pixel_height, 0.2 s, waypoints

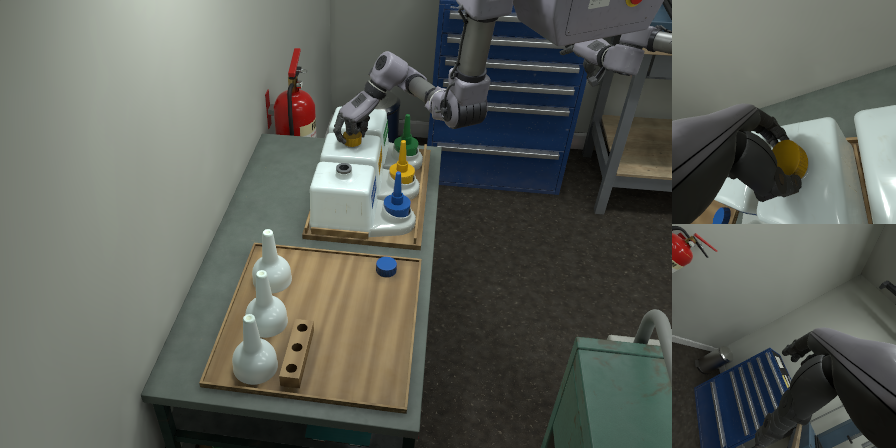R 695 904 1822, 10 77 63, -54 -49 68, 96, tips 15 -12 123, 26 105 124, 5 106 125, -16 106 122, -40 102 103. L 33 1034 1658, 0 100 0, 92 0 39, 44, tips 15 -18 124, 23 -77 125, 5 -77 125, -11 -40 63, -27 -38 56. Base. Camera 1234, -1 63 77, 100 1 0

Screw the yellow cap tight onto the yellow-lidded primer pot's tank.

R577064329t500500500i500500500r500500500 L352135200500538500485t503462487i498523495m500523493r500500498l500500498 B500500500
